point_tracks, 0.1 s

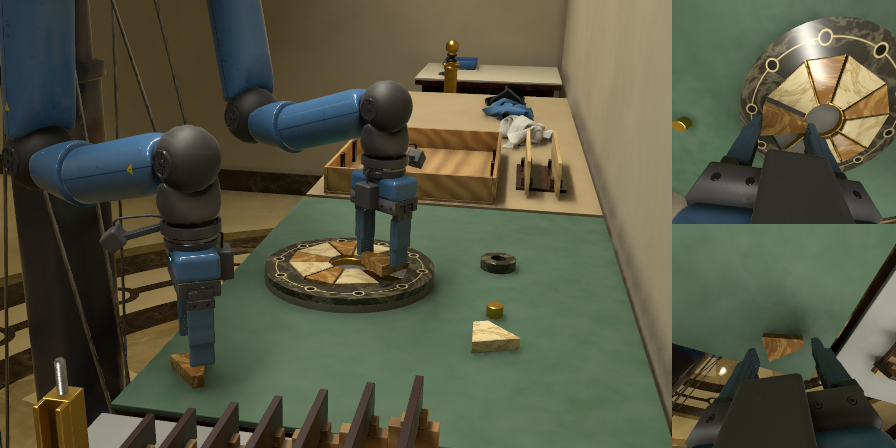R -168 139 980, -1 95 31, 31 30 -90, 75. L 70 43 1243, -1 95 31, -67 -24 71, 61. Base. Camera 487, 1 -95 -31
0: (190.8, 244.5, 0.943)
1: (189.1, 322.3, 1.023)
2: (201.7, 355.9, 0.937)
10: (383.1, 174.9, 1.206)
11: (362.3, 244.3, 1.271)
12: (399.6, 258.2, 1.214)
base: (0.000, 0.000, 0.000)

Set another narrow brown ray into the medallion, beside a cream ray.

0: (191.1, 248.0, 0.944)
1: (189.3, 325.4, 1.024)
2: (201.9, 359.3, 0.939)
10: (382.4, 177.7, 1.207)
11: (364.3, 247.9, 1.268)
12: (396.0, 259.8, 1.220)
